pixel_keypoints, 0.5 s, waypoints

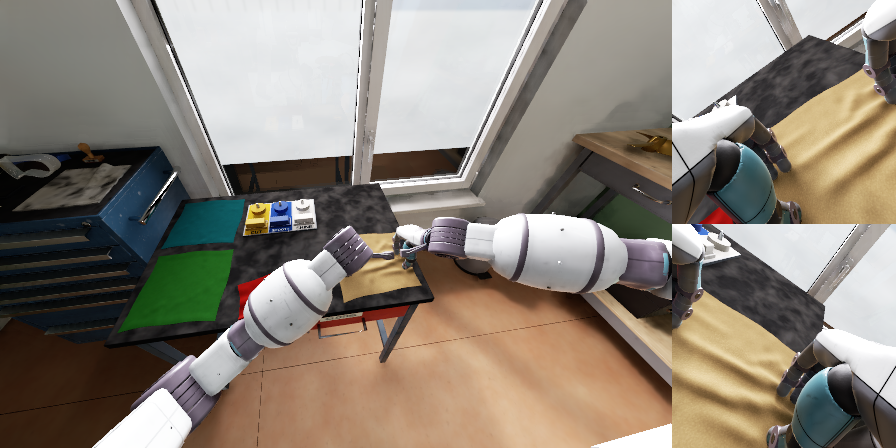R 221 110 746, 0 70 71, -15 -70 70, 39, tips 21 28 153, 30 87 155, 6 88 155. L 31 130 726, 0 70 71, 14 70 -70, 39, tips 21 -28 153, 30 -87 155, 6 -88 155. Base. Head -10 45. Camera 1426, 0 -71 -71

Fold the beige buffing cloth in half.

R573512504567557509563540498t500502500i500490500m500491500 L510523504509566515508552491t500494500i500511500m500510500 B500500500 E501500
